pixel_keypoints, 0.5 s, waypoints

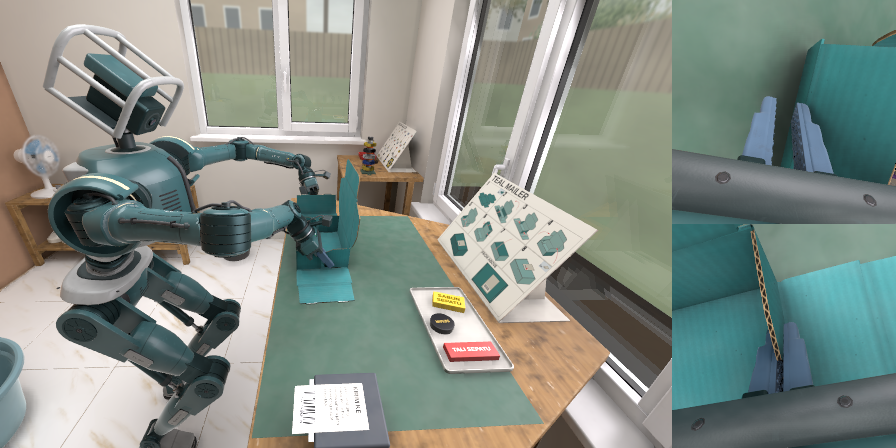R -21 120 939, 55 71 44, 11 46 -88, 2. L -66 -51 1195, 34 94 -8, 12 -13 -98, 16. Base. Camera 1329, 3 -90 -44

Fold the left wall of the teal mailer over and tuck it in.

R470517506492556500492559509 L476439490484481483483484495 B500500500
